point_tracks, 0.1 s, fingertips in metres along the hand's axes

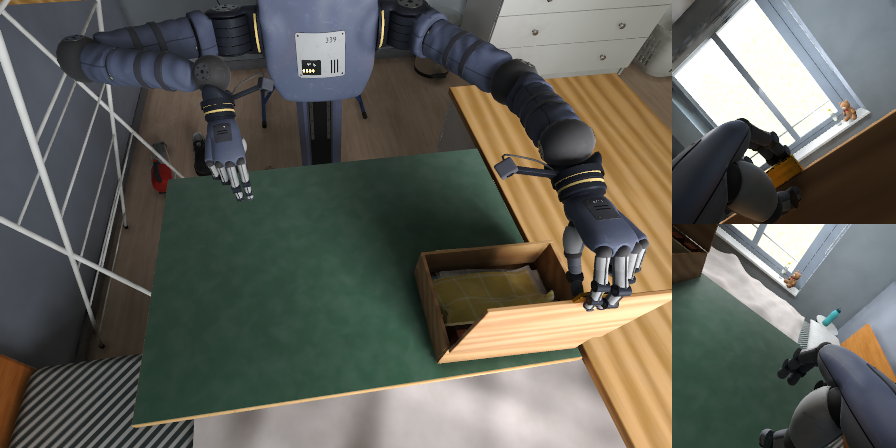R -194 -86 815, 8 70 71, 18 69 -70, 60, tips 15 10 125, 24 84 126, 6 84 125, -10 40 66, -21 39 60. L 349 98 533, 6 95 31, -9 -31 95, 20, tips 15 -29 124, 24 -64 125, 7 -64 125, -10 -41 66, -21 -40 59. Base. Camera 799, 0 -58 -82
0: (228.0, 134.2, 0.729)
1: (243.7, 171.6, 0.843)
2: (244.1, 194.7, 0.787)
3 thumb: (0.015, 0.010, 0.125)
4 index: (0.024, 0.084, 0.126)
5 middle: (0.006, 0.084, 0.125)
6 ring: (-0.010, 0.040, 0.066)
7 little: (-0.021, 0.039, 0.060)
10: (599.0, 210.9, 0.495)
11: (575.8, 286.7, 0.552)
12: (596.2, 300.6, 0.514)
13 thumb: (0.015, -0.029, 0.124)
14 index: (0.024, -0.064, 0.125)
15 middle: (0.007, -0.064, 0.125)
16 ring: (-0.010, -0.041, 0.066)
17 little: (-0.021, -0.040, 0.059)
base: (0.000, 0.000, 0.000)

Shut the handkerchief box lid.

0: (228.2, 134.3, 0.730)
1: (243.8, 171.6, 0.843)
2: (244.2, 194.8, 0.787)
3 thumb: (0.015, 0.009, 0.125)
4 index: (0.024, 0.085, 0.125)
7 little: (-0.021, 0.039, 0.059)
10: (598.1, 208.8, 0.497)
11: (575.3, 284.8, 0.553)
12: (595.5, 298.4, 0.515)
13 thumb: (0.015, -0.030, 0.125)
17 little: (-0.022, -0.040, 0.059)
